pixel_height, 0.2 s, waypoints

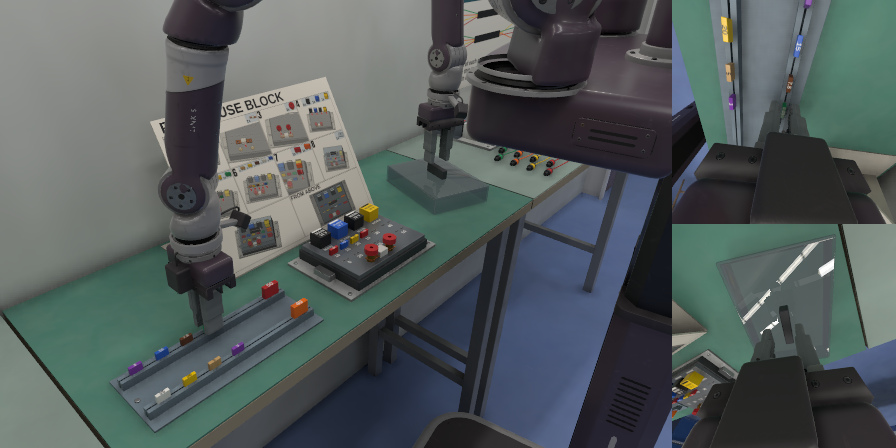R 236 462 1141, 0 100 -1, 89 0 45, 32. L -188 516 620, 0 100 0, -73 0 68, 16. Base. Camera 554, 0 49 87, 100 -1 0

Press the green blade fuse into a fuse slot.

R436155091 L208321033500500500500 B500500500
